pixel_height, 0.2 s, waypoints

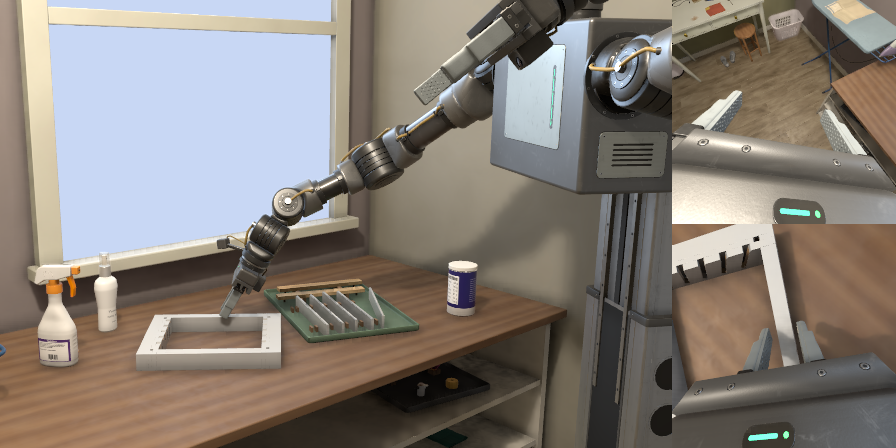R -251 580 1739, -50 87 -4, -8 0 100, 36. L 108 21 807, -76 61 -23, -11 23 97, 110. Base. Camera 630, 0 21 98, 100 -1 0

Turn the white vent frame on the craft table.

R224310046 L440080609 B500500500
